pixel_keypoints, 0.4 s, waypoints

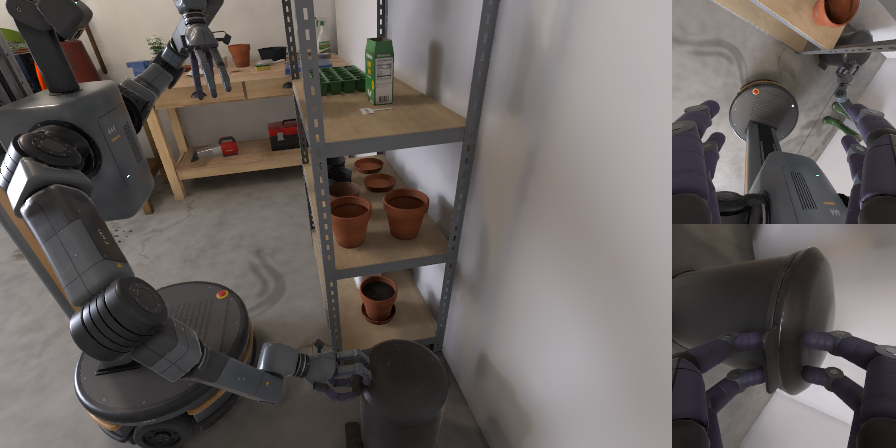R 80 439 962, 90 34 28, 43 -77 -47, 37, tips 22 -28 156, 22 29 156, -22 29 156, -22 -28 156. L -377 -408 1053, 16 93 32, 52 20 -83, 151, tips 22 88 176, 22 -88 176, -22 -88 176, -22 88 176. Camera 1249, -6 -84 -55

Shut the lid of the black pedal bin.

R481721500514745504525724497t500491506i500510508m500509507r500490507 L366236500
